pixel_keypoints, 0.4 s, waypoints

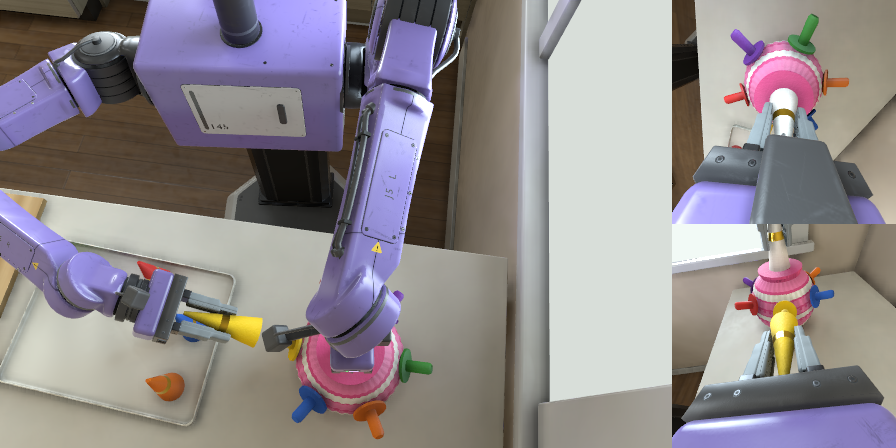R -169 152 776, 91 32 27, -18 89 -43, 30. L 21 164 700, 2 38 92, -1 92 -38, 33. Base. Camera 927, -1 -38 -93

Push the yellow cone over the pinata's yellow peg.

R326627507409638506401680508 L515653514515702514514655509 B500500500
